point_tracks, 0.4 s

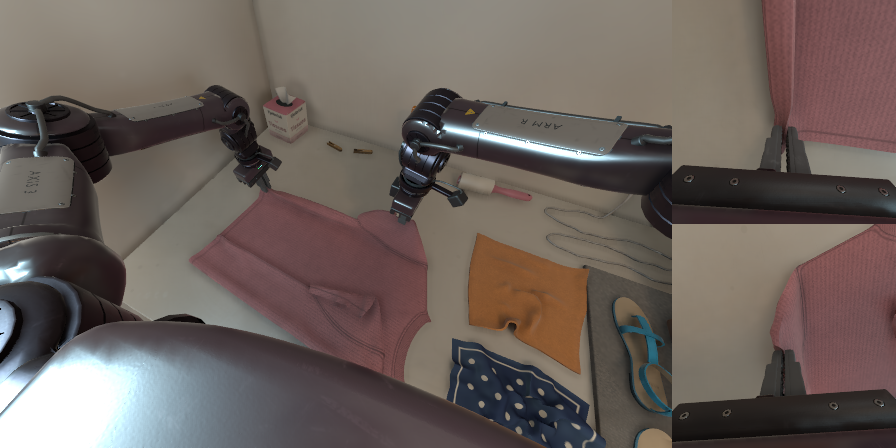R 168 -15 629, 4 53 85, -54 73 -43, 2. L -219 -116 790, 7 48 88, -53 76 -37, 5. Base. Head 20 54. Camera 628, 0 -58 -81
0: (413.4, 185.3, 0.527)
1: (404.5, 213.7, 0.633)
2: (400.8, 220.1, 0.624)
10: (250.8, 159.0, 0.685)
11: (262.1, 188.7, 0.785)
12: (267.3, 183.0, 0.795)
base: (0.000, 0.000, 0.000)
head: (0.350, 0.947)

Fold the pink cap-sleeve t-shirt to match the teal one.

0: (406.9, 193.8, 0.495)
1: (398.9, 221.8, 0.602)
2: (395.2, 228.1, 0.593)
10: (245.7, 161.1, 0.673)
11: (258.8, 190.2, 0.776)
12: (264.3, 183.9, 0.785)
